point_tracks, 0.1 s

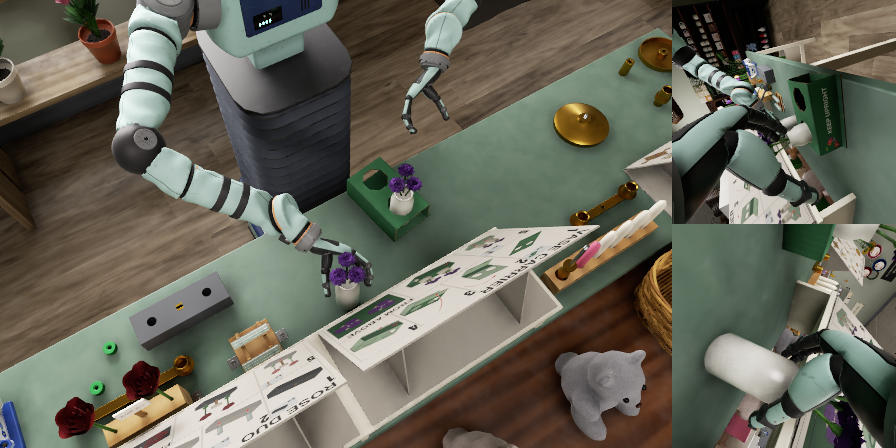R 23 128 1091, 25 97 5, 96 -25 11, 72, tips 13 -2 105, 18 82 105, 3 82 105. L 208 -228 1194, 36 92 16, 91 -38 14, 70, tips 13 2 105, 18 -80 105, 3 -81 105. Base. Camera 1962, -2 -47 -88
0: (331.6, 228.7, 1.086)
1: (324.7, 291.2, 1.086)
2: (367.5, 279.3, 1.096)
3: (0.013, -0.002, 0.105)
4: (0.018, 0.082, 0.105)
5: (0.003, 0.082, 0.105)
10: (409.5, 69.8, 1.175)
11: (445.5, 114.2, 1.200)
12: (409.8, 128.6, 1.187)
13: (0.013, 0.002, 0.105)
14: (0.018, -0.080, 0.105)
15: (0.003, -0.081, 0.105)
base: (0.000, 0.000, 0.000)

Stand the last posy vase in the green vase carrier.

0: (331.6, 228.6, 1.085)
1: (324.4, 291.2, 1.086)
2: (367.9, 279.1, 1.096)
3: (0.013, -0.004, 0.105)
10: (409.4, 69.8, 1.175)
11: (445.5, 114.1, 1.200)
12: (409.7, 128.5, 1.187)
14: (0.018, -0.080, 0.106)
